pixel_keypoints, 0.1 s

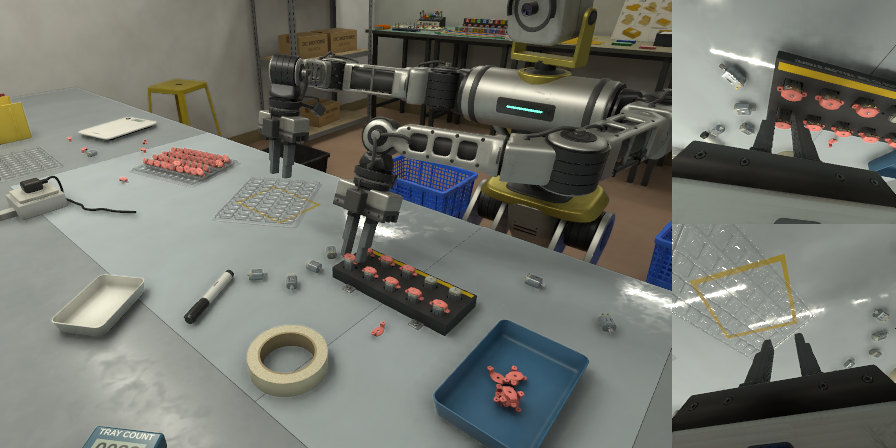R -121 -118 1002, -10 93 36, 73 32 -60, 31. L 32 50 815, -23 95 22, 74 32 -60, 23. Base. Camera 486, -2 -88 -48

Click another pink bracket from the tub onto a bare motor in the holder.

R448336500 L533448502521547511513540494 B500500500
